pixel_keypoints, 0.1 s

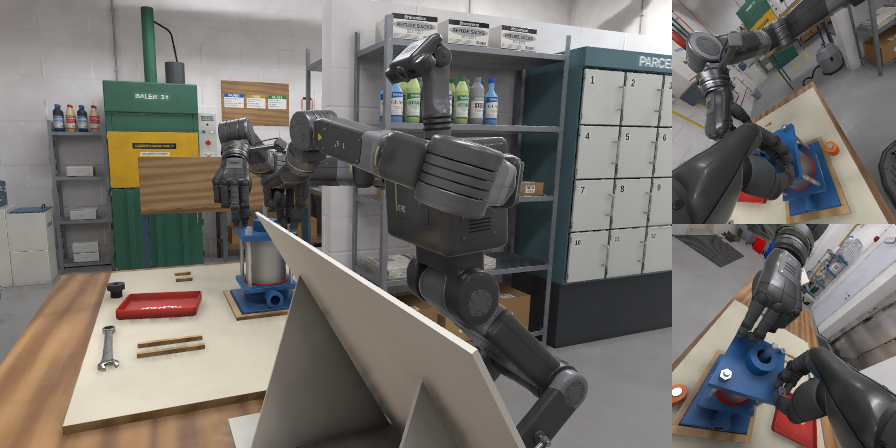R -205 -9 1021, 0 100 7, 12 7 -99, 5, tips 15 37 124, 24 56 125, 6 56 125, -9 40 61, -21 40 55. L -92 -1 968, -6 97 24, 54 23 -81, 5, tips 16 -37 123, 23 -59 125, 6 -57 125, -10 -40 60, -21 -40 54. Base. Camera 343, 1 -99 -16

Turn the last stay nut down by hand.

R407409500407492496403493503t502509497i499494498m501496498r500500498l500500498 L455411497454500501454496499t500492497i499504499m500505498r500499497l500499498 B500500500
